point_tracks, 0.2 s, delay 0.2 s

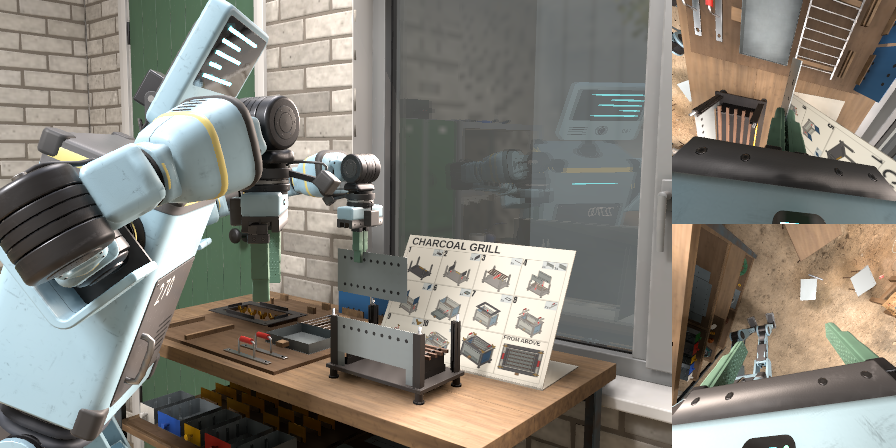R -90 77 896, 1 99 11, -3 11 -99, 110. L 56 78 1595, 0 99 12, 67 -9 73, 2. Base. Camera 482, 0 -99 -11
0: (264.6, 190.8, 0.883)
1: (272.6, 272.5, 0.961)
2: (259.6, 291.7, 0.832)
10: (359.2, 205.3, 1.581)
11: (361.9, 255.5, 1.603)
12: (355.9, 256.6, 1.587)
base: (0.000, 0.000, 0.000)

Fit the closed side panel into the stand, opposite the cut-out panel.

0: (264.5, 191.2, 0.883)
1: (272.4, 272.9, 0.961)
2: (259.4, 292.3, 0.832)
10: (384.0, 196.2, 1.493)
11: (386.5, 249.5, 1.514)
12: (380.9, 250.5, 1.499)
